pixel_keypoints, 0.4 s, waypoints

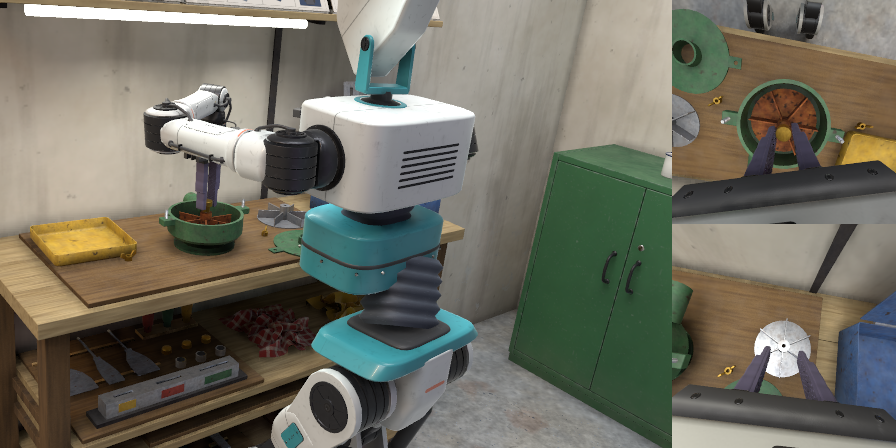R -117 -100 1966, -38 72 58, 73 -15 66, 50. L -317 -52 1747, -12 93 34, -51 24 -82, 29. Base. Camera 708, 12 -93 -34

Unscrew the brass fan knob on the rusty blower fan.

R472394500447446500466442500 L373396500368468507373465494 B500500500
